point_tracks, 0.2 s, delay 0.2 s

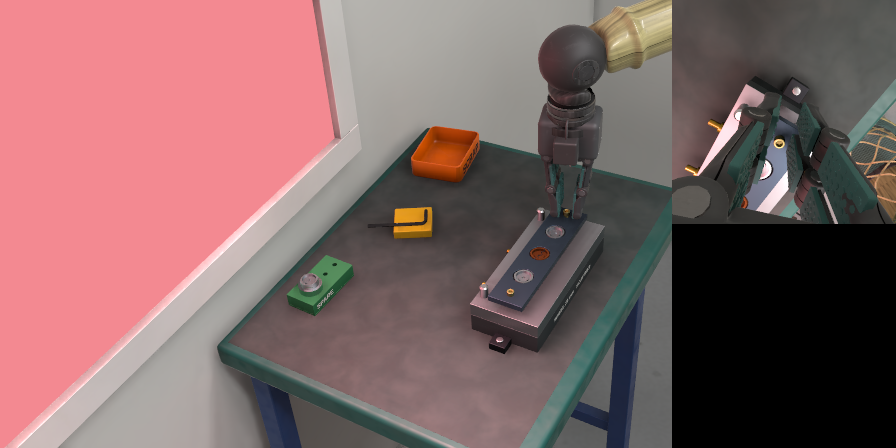R 339 -38 1347, 13 77 62, 94 11 -33, 18. Camera 1746, -13 -77 -62
0: (569.2, 128.6, 1.272)
1: (554.0, 196.0, 1.353)
2: (580.4, 198.6, 1.341)

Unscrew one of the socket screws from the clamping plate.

0: (576.8, 131.2, 1.265)
1: (566.7, 193.3, 1.354)
2: (581.9, 206.9, 1.325)
